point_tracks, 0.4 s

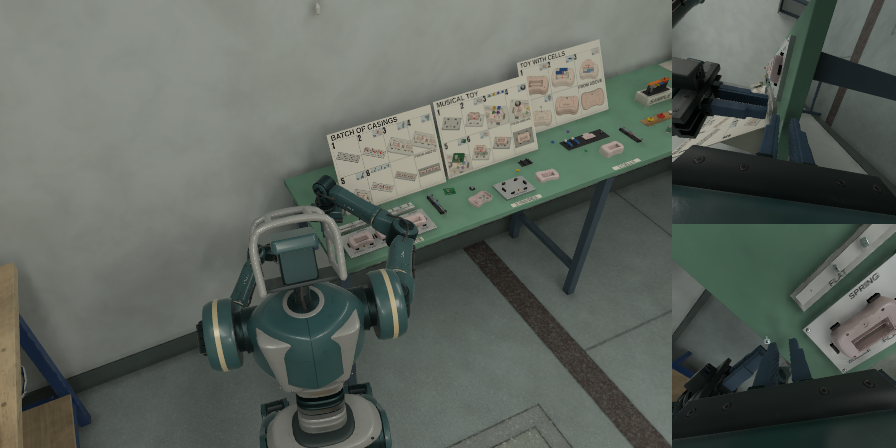R -26 34 1989, 5 74 67, 99 3 -12, 16. L -74 71 2002, 94 -16 30, -7 77 64, 14. Base. Camera 2242, -6 -73 -68
0: (325.2, 206.6, 1.908)
1: (322.3, 232.7, 1.991)
2: (332.6, 233.0, 1.987)
10: (280.6, 249.6, 1.966)
11: (313.7, 247.1, 2.013)
12: (314.1, 239.8, 1.991)
base: (0.000, 0.000, 0.000)

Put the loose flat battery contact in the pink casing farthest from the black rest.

0: (325.1, 206.6, 1.908)
1: (322.2, 232.6, 1.991)
2: (332.5, 233.0, 1.987)
10: (281.6, 249.3, 1.966)
11: (314.6, 246.7, 2.013)
12: (315.1, 239.4, 1.992)
